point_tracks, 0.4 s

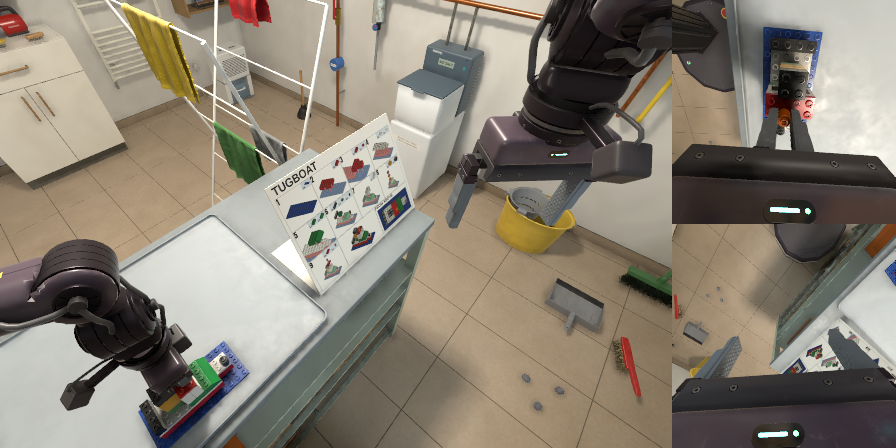R 204 -11 383, 0 66 75, -100 3 -3, 110. L -270 260 544, 0 66 75, -71 -52 47, 14. Base. Camera 703, 0 -66 -75
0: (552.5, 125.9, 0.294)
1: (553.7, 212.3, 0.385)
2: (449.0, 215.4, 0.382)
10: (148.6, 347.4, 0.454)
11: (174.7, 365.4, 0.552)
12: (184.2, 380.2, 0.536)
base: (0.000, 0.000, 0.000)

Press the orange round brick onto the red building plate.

0: (552.4, 126.0, 0.292)
1: (553.8, 212.5, 0.384)
2: (448.7, 215.7, 0.381)
10: (150.4, 346.8, 0.457)
11: (177.9, 367.8, 0.552)
12: (183.5, 376.3, 0.542)
